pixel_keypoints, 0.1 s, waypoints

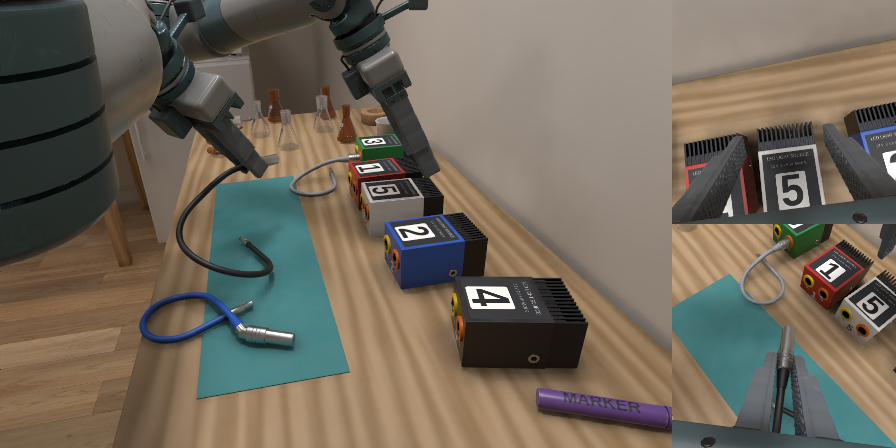R -120 -84 666, 39 45 80, 79 28 -54, 17. L 123 -101 697, 48 75 46, 13 45 -88, 85. Camera 353, -5 -88 -47

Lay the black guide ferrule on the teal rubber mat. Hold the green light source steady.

R378408564417475549428479565 L547289500592415501572380500
